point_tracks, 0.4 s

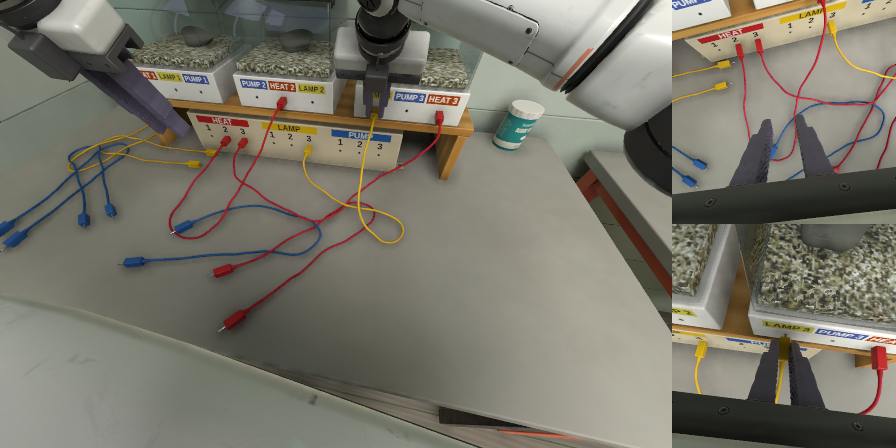R 81 -237 496, 11 8 99, 98 15 -12, 13. L -266 -157 383, 11 30 95, 96 22 -18, 30. Base. Head 16 51. Camera 415, 0 -63 -78
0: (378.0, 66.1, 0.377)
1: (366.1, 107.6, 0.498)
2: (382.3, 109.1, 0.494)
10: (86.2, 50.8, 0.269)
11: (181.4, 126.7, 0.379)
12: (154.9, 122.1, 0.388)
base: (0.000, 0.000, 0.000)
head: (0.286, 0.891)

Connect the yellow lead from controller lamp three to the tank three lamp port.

0: (379.1, 67.4, 0.395)
1: (370.7, 104.8, 0.516)
2: (380.2, 105.7, 0.513)
10: (87.4, 51.1, 0.271)
11: (181.9, 126.8, 0.380)
12: (155.5, 122.2, 0.389)
head: (0.285, 0.890)
